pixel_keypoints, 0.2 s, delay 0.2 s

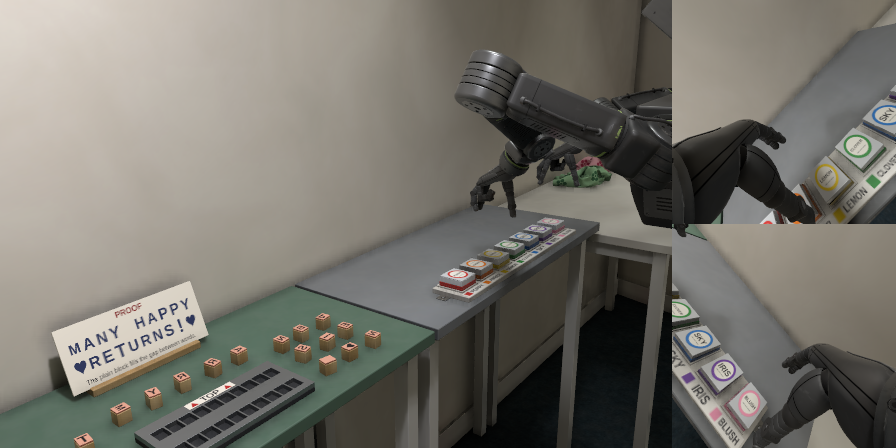R 591 -113 1676, 4 96 29, -87 -11 48, 80, tips 12 -7 104, 20 85 106, 5 85 105, -8 33 56, -18 33 50. L 365 -33 1448, 5 95 29, 67 19 -72, 81, tips 12 8 104, 20 -86 105, 5 -86 105, -8 -34 55, -18 -32 50. Base. Camera 555, -5 -96 -29

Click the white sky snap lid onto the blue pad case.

R722368500739437500701433500t500500500i500500500m500500500r500500500l499500499 L637413444653500444620488446t500499500i499500500m500500500r500500500l500500499 B500500500
